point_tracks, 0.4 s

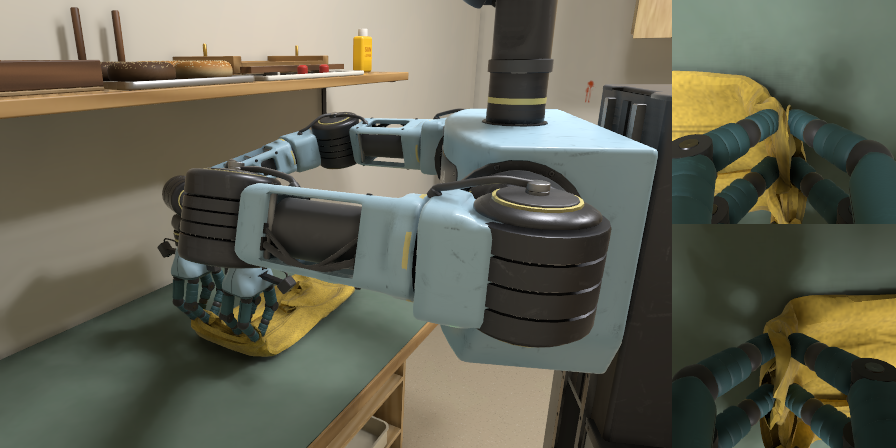R -245 163 933, 6 95 30, 53 -28 80, 1, tips 19 -9 132, 19 8 131, -19 6 129, -19 -11 129. L -151 181 876, -6 93 37, -53 29 -80, 1, tips 18 7 132, 19 -10 131, -19 -9 133, -19 8 133. Base. Camera 1315, -1 -95 -32
0: (193.2, 250.3, 0.897)
1: (198.3, 313.5, 0.924)
2: (206.7, 308.7, 0.941)
3: (0.019, -0.009, 0.132)
4: (0.019, 0.008, 0.131)
5: (-0.019, 0.006, 0.129)
6: (-0.019, -0.011, 0.129)
10: (247.8, 265.3, 0.831)
11: (244.1, 329.9, 0.867)
12: (252.1, 324.5, 0.884)
13: (0.018, 0.007, 0.132)
14: (0.019, -0.010, 0.131)
15: (-0.019, -0.009, 0.133)
16: (-0.019, 0.008, 0.133)
base: (0.000, 0.000, 0.000)

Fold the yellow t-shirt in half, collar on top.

0: (197.7, 240.3, 0.902)
1: (202.1, 303.6, 0.929)
2: (210.0, 299.3, 0.945)
3: (0.019, 0.020, 0.112)
4: (0.019, -0.030, 0.101)
5: (-0.019, -0.027, 0.104)
6: (-0.019, 0.023, 0.106)
10: (252.4, 254.5, 0.837)
11: (247.9, 319.4, 0.872)
12: (255.5, 314.6, 0.888)
13: (0.019, -0.022, 0.113)
14: (0.019, 0.029, 0.102)
15: (-0.019, 0.032, 0.100)
16: (-0.019, -0.035, 0.099)
